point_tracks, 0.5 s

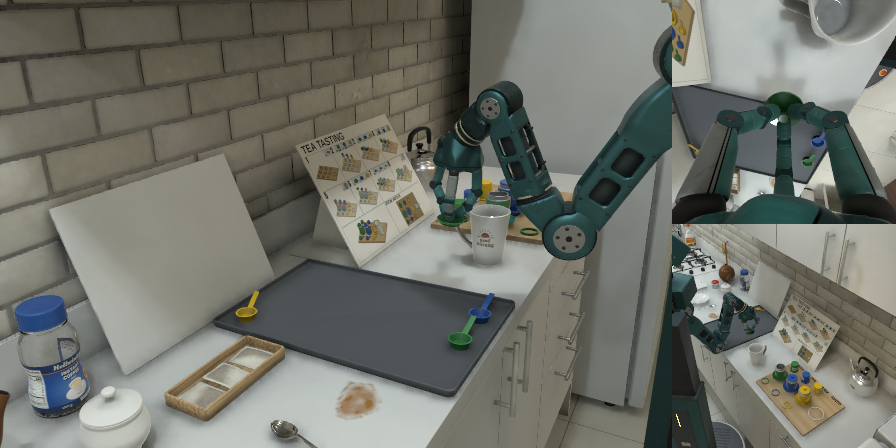R 231 -26 1191, -5 91 40, 63 34 -69, 11, tips 0 -14 152, 12 7 152, -11 6 152. Base. Camera 539, -5 -94 -34
0: (458.7, 152.1, 1.143)
1: (444.7, 207.4, 1.202)
2: (456.5, 212.4, 1.181)
3: (0.000, -0.014, 0.152)
4: (0.012, 0.007, 0.152)
5: (-0.011, 0.006, 0.152)
base: (0.000, 0.000, 0.000)

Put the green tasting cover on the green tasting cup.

0: (474.6, 130.1, 1.234)
1: (464.5, 181.6, 1.298)
2: (469.6, 185.1, 1.281)
3: (0.000, -0.007, 0.149)
4: (0.003, 0.000, 0.147)
5: (-0.003, 0.002, 0.148)
